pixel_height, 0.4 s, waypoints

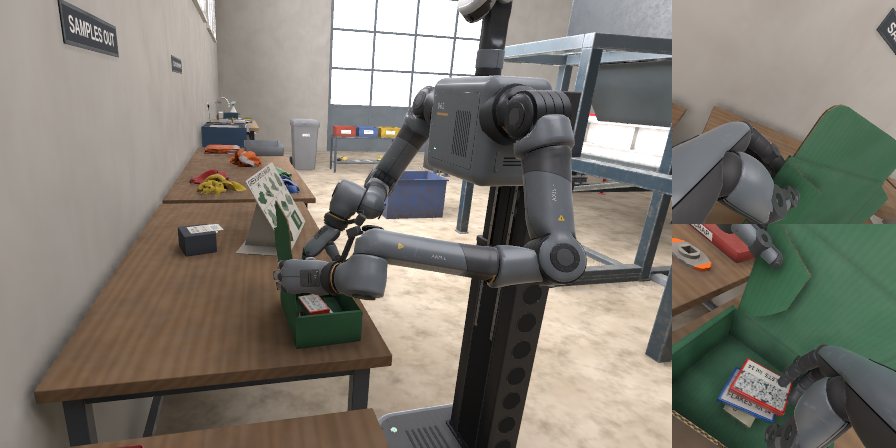R -10 459 1003, 22 97 2, -94 22 -28, 41, tips 17 24 123, 27 88 126, 6 76 126, -15 70 121. L -84 373 861, -26 34 91, 96 0 28, 0, tips 19 -37 122, 24 -54 124, 6 -53 125, -13 -52 121. Base. Camera 563, 1 30 95, 100 -4 0

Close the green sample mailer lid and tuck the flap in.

R323262128473503515491t500498500i498483499m500495498r500501500 L291271177500501498499t501476489i499513495m500509496r500503498 B500500500
